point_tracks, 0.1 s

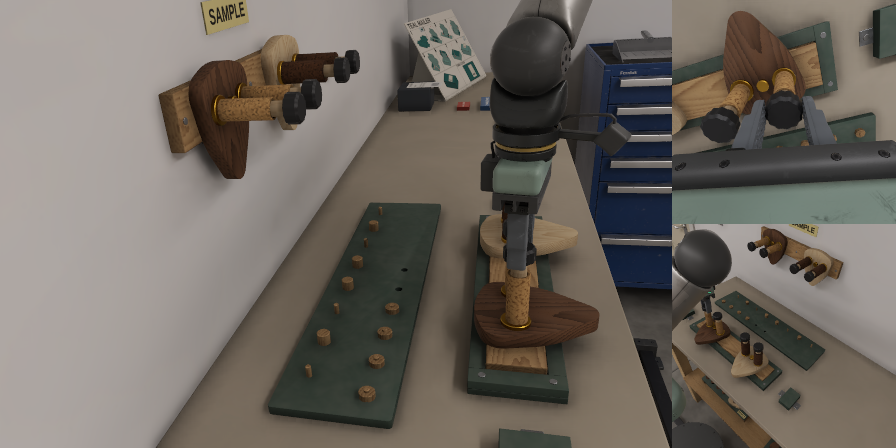R 218 31 669, 9 90 42, -43 42 -80, 37. Base. Camera 482, -9 -90 -42
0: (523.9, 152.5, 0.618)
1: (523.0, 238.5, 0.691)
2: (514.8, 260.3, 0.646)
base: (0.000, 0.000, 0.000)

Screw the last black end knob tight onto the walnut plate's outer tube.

0: (523.9, 152.3, 0.618)
1: (531.9, 242.2, 0.681)
2: (505.7, 255.7, 0.657)
